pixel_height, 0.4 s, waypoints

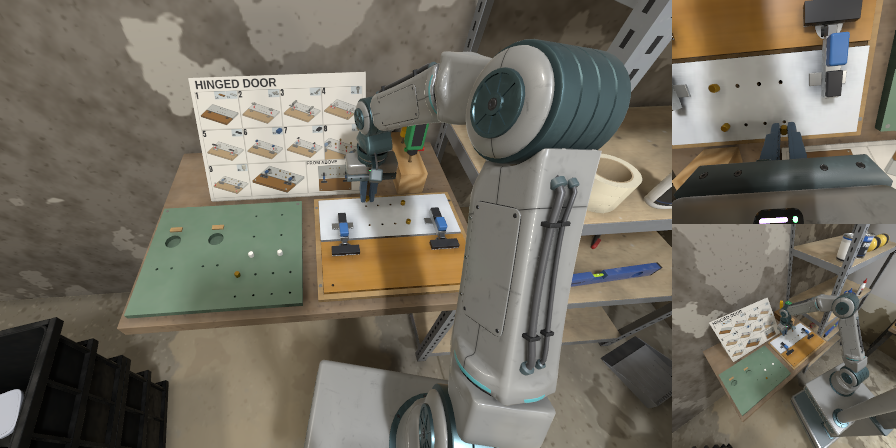R 78 546 542, 0 100 0, -100 0 -8, 10. Base. Camera 587, 0 77 64, 100 0 0

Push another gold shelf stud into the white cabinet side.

R365200023500500500490 B500500500
